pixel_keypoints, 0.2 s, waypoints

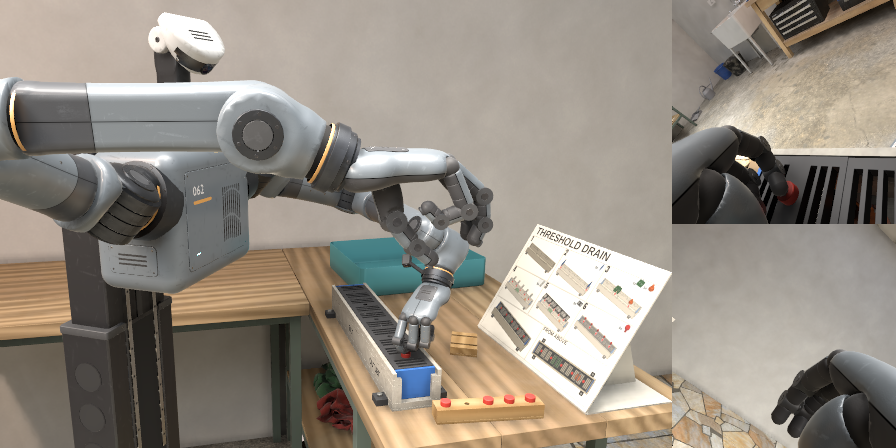R 114 18 568, 49 83 25, 86 -51 0, 31, tips 17 23 124, 26 71 124, 6 70 124, -13 40 66. L 156 251 1109, -1 98 20, 54 -16 82, 16, tips 17 -23 108, 26 -68 108, 6 -44 75, -13 -40 66. Base. Camera 565, 0 -98 -21

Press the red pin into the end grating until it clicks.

R559373500591545500635507500t500500500i499499500m500500500r500500500 L579599500582679503573691499t500501500i501491506m500500500r500500500 B500500500
